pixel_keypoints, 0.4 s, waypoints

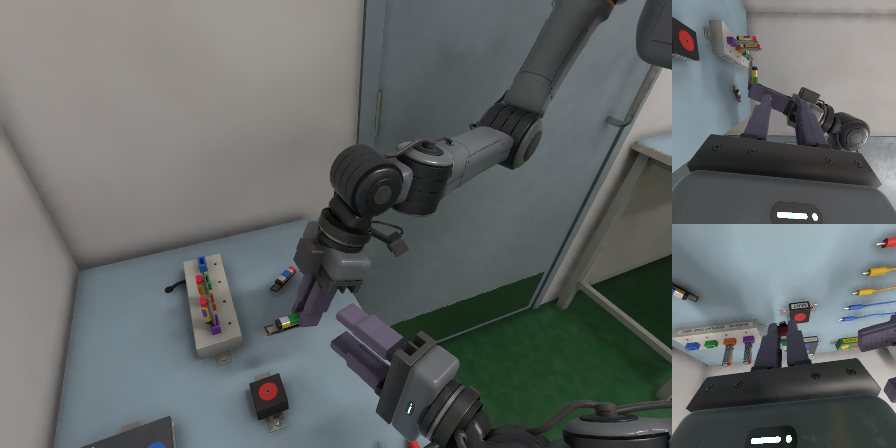R -41 123 538, -37 84 40, 47 53 -70, 13. L 14 126 452, -71 -45 55, 15 -85 -50, 36. Base. Camera 547, 2 -79 -61

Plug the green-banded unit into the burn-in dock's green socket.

R527473469485586437499604448 L597764500 B500500500
